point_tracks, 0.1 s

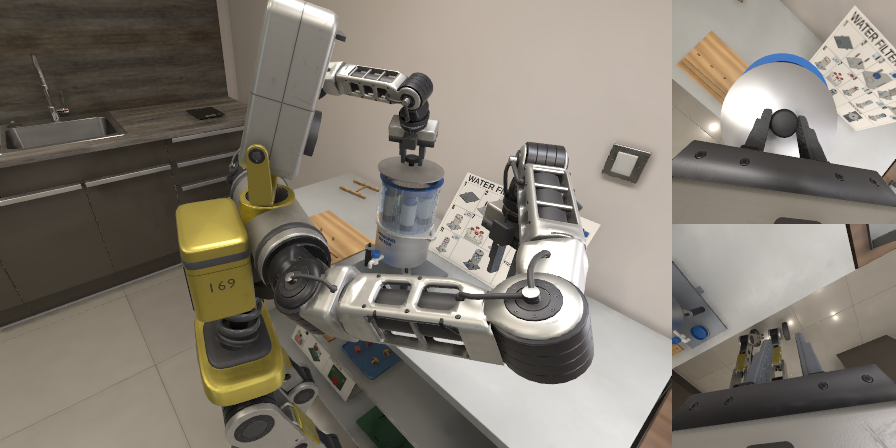R 300 88 662, -3 85 52, 39 49 -78, 32. L 200 -171 967, 14 56 82, 93 22 -31, 35. Base. Camera 767, 3 -85 -53
0: (521.3, 214.2, 0.599)
1: (491.1, 263.4, 0.683)
2: (512.7, 280.7, 0.642)
10: (412.7, 122.4, 0.869)
11: (421.6, 159.8, 0.959)
12: (401.0, 156.3, 0.976)
base: (0.000, 0.000, 0.000)

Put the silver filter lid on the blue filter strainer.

0: (521.3, 214.2, 0.599)
1: (491.1, 263.4, 0.682)
2: (512.7, 280.8, 0.641)
10: (411.9, 125.7, 0.873)
11: (418.9, 162.3, 0.964)
12: (402.2, 159.5, 0.978)
